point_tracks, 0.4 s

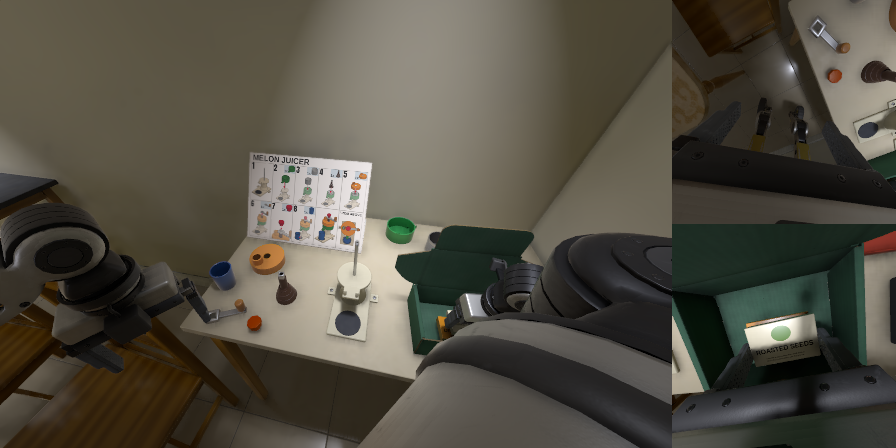R 304 227 514, 3 62 79, 99 6 -8, 84. L -270 176 355, 0 77 64, 79 -40 47, 110. Base. Head -38 40. Camera 579, 0 -77 -64
0: (497.6, 306.0, 0.419)
1: (445.7, 321.4, 0.518)
2: (493.6, 325.7, 0.509)
10: (114.1, 291.7, 0.278)
11: (206.0, 311.5, 0.386)
12: (109.9, 364.3, 0.324)
base: (0.000, 0.000, 0.000)
head: (-0.662, 0.698)

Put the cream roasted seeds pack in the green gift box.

0: (490.4, 312.3, 0.433)
1: (437.3, 325.2, 0.532)
2: (490.7, 331.6, 0.521)
10: (114.3, 291.6, 0.278)
11: (206.1, 311.5, 0.386)
12: (110.0, 364.2, 0.325)
